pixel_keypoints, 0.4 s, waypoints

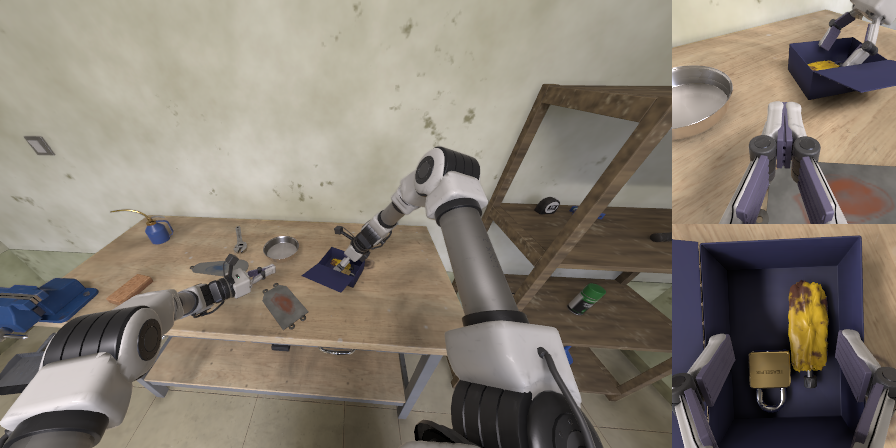R 23 149 866, -45 56 69, 46 -51 72, 81. L -220 153 756, 72 -24 65, 68 42 -60, 0. Camera 673, 0 -82 -58

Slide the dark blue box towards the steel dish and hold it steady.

R514533501494577473501546495 L399588500
